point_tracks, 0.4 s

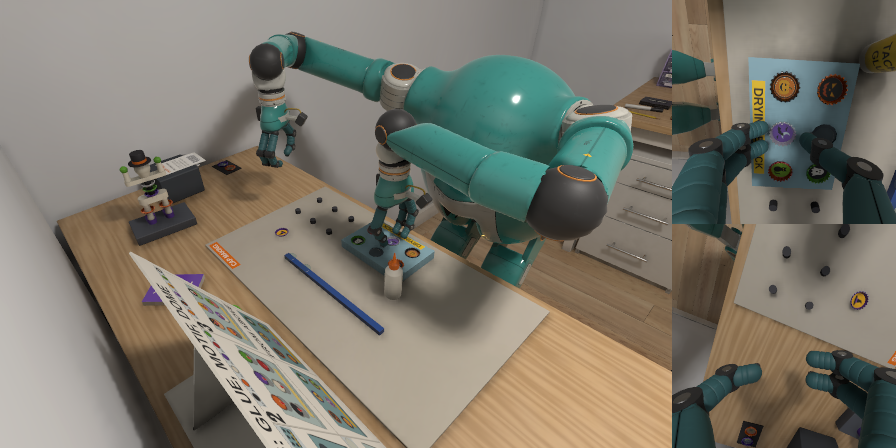R -134 -156 971, 6 80 59, -39 56 -73, 42, tips 0 -30 129, 12 29 130, -12 29 130. L 119 23 827, 6 80 59, -75 43 -50, 33, tips 0 26 145, 12 -25 147, -12 -25 146. Base. Camera 557, -5 -81 -59
0: (273.7, 112.9, 0.900)
1: (286.8, 154.5, 0.994)
2: (274.7, 165.6, 0.949)
3: (0.000, -0.030, 0.129)
4: (0.012, 0.029, 0.130)
5: (-0.012, 0.029, 0.130)
10: (392.9, 185.1, 0.755)
11: (382.6, 239.7, 0.813)
12: (399.7, 228.6, 0.840)
13: (0.000, 0.026, 0.145)
14: (0.012, -0.025, 0.147)
15: (-0.012, -0.025, 0.146)
base: (0.000, 0.000, 0.000)

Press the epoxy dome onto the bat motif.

0: (273.7, 112.9, 0.900)
1: (286.8, 154.4, 0.994)
2: (274.6, 165.6, 0.949)
3: (0.000, -0.030, 0.130)
5: (-0.012, 0.028, 0.130)
10: (393.8, 181.5, 0.753)
11: (384.7, 235.9, 0.813)
12: (401.9, 224.2, 0.839)
